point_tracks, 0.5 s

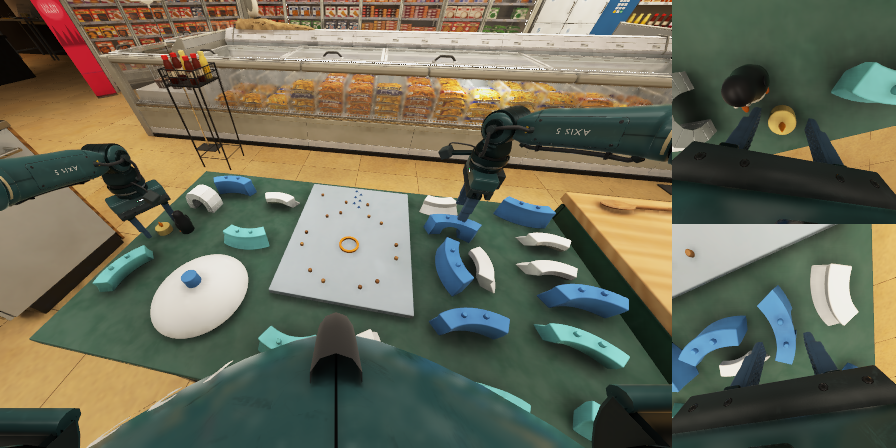R 324 -41 574, 1 70 71, 30 -68 67, 54. L -492 6 630, 0 70 71, -65 54 -53, 62. Base. Head 0 46. Camera 481, 0 -70 -72
0: (483.2, 165.6, 0.488)
1: (462.6, 216.6, 0.549)
2: (460.5, 198.2, 0.598)
10: (132.5, 190.8, 0.545)
11: (143.8, 233.3, 0.608)
12: (175.0, 217.3, 0.652)
base: (0.000, 0.000, 0.000)
head: (0.000, 0.799)

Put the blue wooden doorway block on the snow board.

0: (483.2, 165.7, 0.488)
1: (462.6, 216.6, 0.549)
2: (460.5, 198.3, 0.598)
10: (133.3, 192.5, 0.548)
11: (152.9, 230.4, 0.623)
12: (168.7, 222.1, 0.645)
